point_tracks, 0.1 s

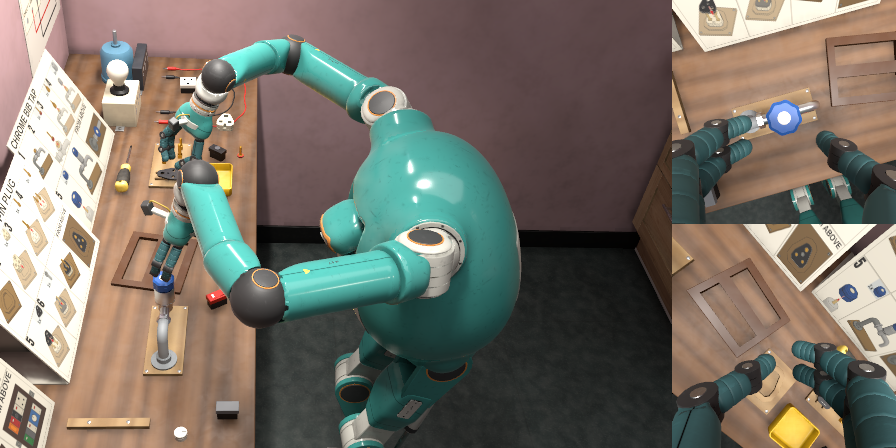R -363 -146 1854, -49 70 51, -72 -66 21, 14, tips 0 -16 145, 12 15 147, -12 15 147. L -330 73 1631, -35 65 67, 25 -62 74, 56, tips 0 37 146, 12 -36 146, -12 -36 146. Base. Camera 1381, 8 -75 -66
0: (195.5, 117.1, 1.793)
1: (178.8, 163.0, 1.851)
2: (168.5, 153.3, 1.858)
3: (0.000, -0.016, 0.145)
4: (0.012, 0.015, 0.147)
5: (-0.012, 0.015, 0.147)
10: (182.3, 220.3, 1.551)
11: (176.0, 247.6, 1.659)
12: (160.6, 272.7, 1.603)
13: (0.000, 0.037, 0.146)
14: (0.012, -0.036, 0.146)
15: (-0.012, -0.036, 0.146)
base: (0.000, 0.000, 0.000)

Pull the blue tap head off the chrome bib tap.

0: (195.4, 117.2, 1.793)
1: (178.9, 163.2, 1.851)
2: (168.4, 153.4, 1.858)
4: (0.012, 0.015, 0.146)
5: (-0.012, 0.015, 0.146)
10: (181.4, 223.2, 1.556)
11: (175.2, 250.2, 1.665)
12: (159.8, 275.4, 1.609)
14: (0.012, -0.036, 0.147)
15: (-0.012, -0.036, 0.147)
